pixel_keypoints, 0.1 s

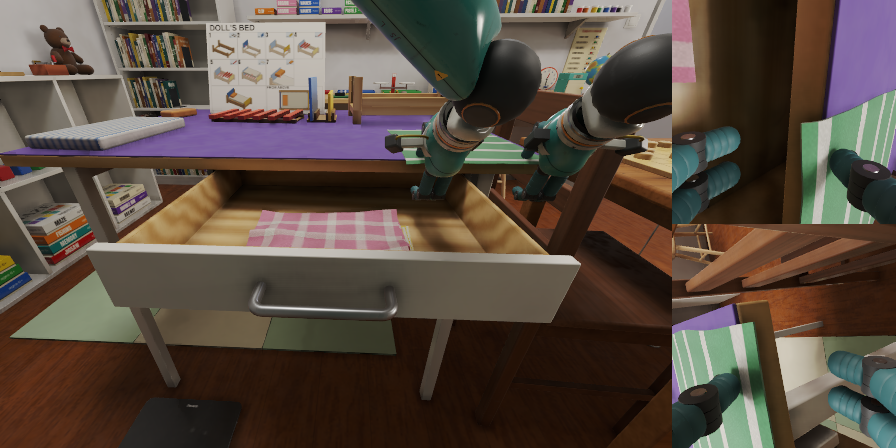R 331 -91 482, 21 17 96, -15 98 -14, 52, tips 0 -35 145, 12 34 147, -12 34 146. L 152 -94 489, 3 15 99, 2 -99 15, 53, tips 0 36 146, 12 -34 147, -12 -34 147. Base. Head 3 29. Camera 917, 0 -88 -48

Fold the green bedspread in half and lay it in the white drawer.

R733374486692395489690451490t500503500i500500500m500500500 L612379484585401486586448489t500492499i500500500m500500500 B500500500 E500499
